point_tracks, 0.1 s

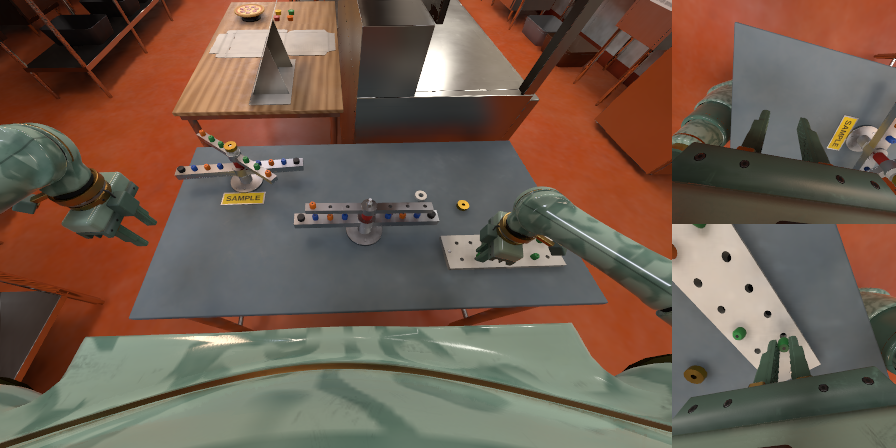R 386 80 614, 1 51 86, -31 82 -48, 15. L -404 15 490, 2 51 86, -4 -86 51, 39. Base. Camera 616, 0 -51 -86
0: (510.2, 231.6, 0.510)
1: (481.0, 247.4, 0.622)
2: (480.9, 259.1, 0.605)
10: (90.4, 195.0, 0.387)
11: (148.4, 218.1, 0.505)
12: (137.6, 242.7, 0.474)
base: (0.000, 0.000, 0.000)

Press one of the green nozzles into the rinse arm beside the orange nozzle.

0: (501.2, 223.9, 0.486)
1: (472.9, 244.2, 0.594)
2: (472.7, 251.2, 0.585)
10: (90.2, 195.1, 0.387)
11: (148.3, 218.2, 0.505)
12: (137.5, 242.8, 0.474)
